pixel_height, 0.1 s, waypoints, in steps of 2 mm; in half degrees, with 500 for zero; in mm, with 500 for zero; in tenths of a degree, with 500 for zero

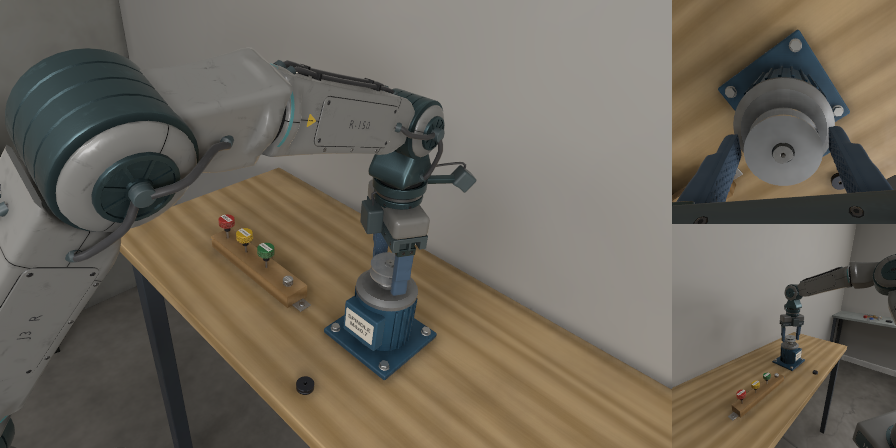R 100 439 551, 2 100 2, 25 1 -97, 69. Base. Camera 1437, 3 55 83, 100 -5 0

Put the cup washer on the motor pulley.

R389256510500501500500 B500500500
